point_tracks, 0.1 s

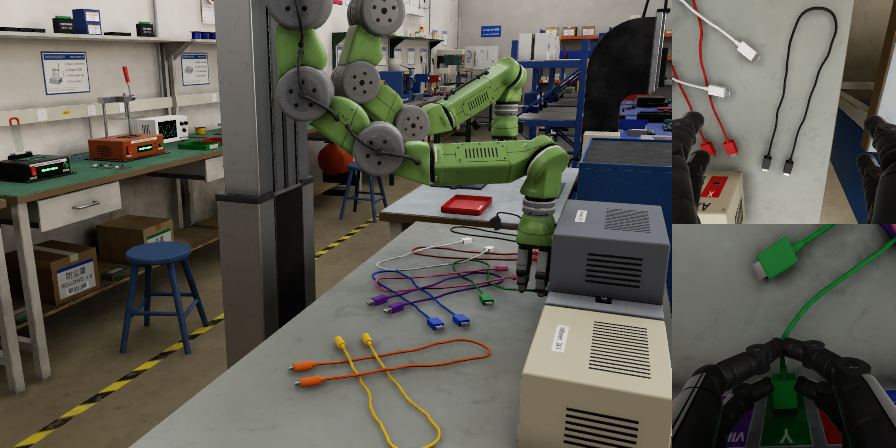R 389 124 1243, 1 97 26, 42 -24 88, 0, tips 19 -5 145, 18 4 146, -18 15 145, -18 -16 145. L 451 -143 1695, 2 97 25, 40 -23 89, 126, tips 18 74 147, 18 -74 147, -18 -74 147, -18 74 147. Base. Camera 487, -2 -97 -25
0: (536.0, 227.2, 1.213)
1: (530.6, 287.2, 1.235)
2: (532.1, 284.0, 1.252)
3: (0.019, -0.005, 0.145)
4: (0.018, 0.004, 0.146)
5: (-0.018, 0.015, 0.145)
6: (-0.018, -0.016, 0.145)
10: (504.2, 125.3, 1.665)
11: (506.4, 166.0, 1.759)
12: (497.3, 174.4, 1.630)
13: (0.018, 0.074, 0.147)
14: (0.018, -0.074, 0.147)
15: (-0.018, -0.074, 0.147)
16: (-0.018, 0.074, 0.147)
base: (0.000, 0.000, 0.000)

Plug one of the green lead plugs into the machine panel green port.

0: (540.6, 226.8, 1.209)
1: (535.5, 287.0, 1.231)
2: (536.9, 283.7, 1.249)
3: (0.019, 0.023, 0.126)
4: (0.018, -0.036, 0.114)
5: (-0.018, -0.026, 0.119)
6: (-0.018, 0.025, 0.119)
10: (504.4, 125.3, 1.665)
11: (506.5, 166.0, 1.759)
12: (497.5, 174.5, 1.630)
